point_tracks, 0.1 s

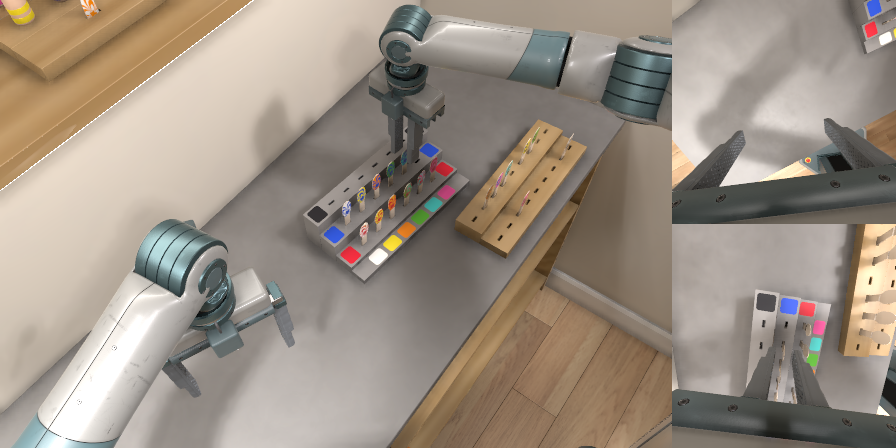R 129 -138 1094, 8 56 82, 71 55 -45, 28. L -128 184 786, 8 56 82, 88 -43 21, 128. Base. Camera 952, -8 -56 -82
0: (404.8, 102.3, 0.995)
1: (394.3, 143.1, 1.104)
2: (413.8, 155.6, 1.083)
10: (217.2, 321.6, 0.688)
11: (288.7, 333.4, 0.802)
12: (188.5, 386.7, 0.771)
base: (0.000, 0.000, 0.000)

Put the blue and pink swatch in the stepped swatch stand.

0: (414.9, 93.5, 0.972)
1: (403.1, 136.1, 1.082)
2: (423.4, 148.6, 1.061)
10: (217.2, 321.5, 0.688)
11: (288.7, 333.4, 0.802)
12: (188.4, 386.7, 0.771)
